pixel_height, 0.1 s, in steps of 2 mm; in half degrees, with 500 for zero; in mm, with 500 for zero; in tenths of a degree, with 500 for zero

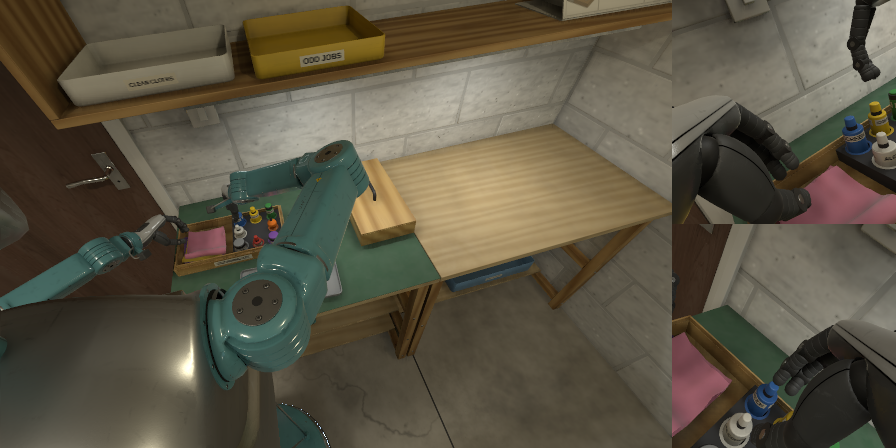R -351 648 641, -24 97 1, -44 -12 89, 40, tips 15 20 125, 21 74 125, 4 75 125. L -505 684 589, 40 85 34, 3 36 -93, 20, tips 15 -30 124, 21 -64 125, 4 -65 125. Base. Camera 1609, -4 75 66, 100 6 0

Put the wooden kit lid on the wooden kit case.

R240213483501497496499t500500500m500500500 L183238461504506500501t500500500i500500500m500500500
